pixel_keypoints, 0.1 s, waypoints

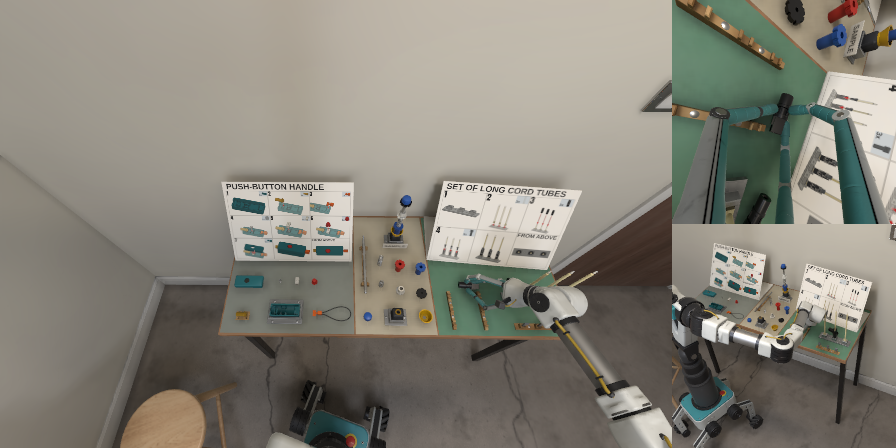R 453 206 1039, -43 3 90, 19 -97 12, 20, tips 0 -17 199, 11 8 199, -14 11 199. Base. Camera 1013, -1 -54 -84

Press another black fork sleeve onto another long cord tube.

R666593489633590491633579489t500511497i490491496m511490496 B500500500
